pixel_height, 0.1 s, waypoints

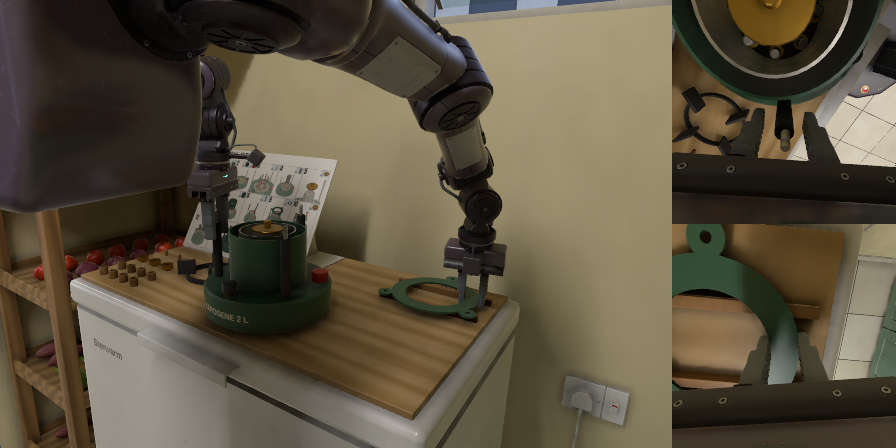R 281 374 853, 6 99 14, 91 0 -41, 27. L -228 240 856, 1 100 0, -25 0 -97, 39. Base. Camera 407, 0 25 97, 100 -2 0

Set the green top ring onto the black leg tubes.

R471291047501500499473 L216223179501500501500 B500500500
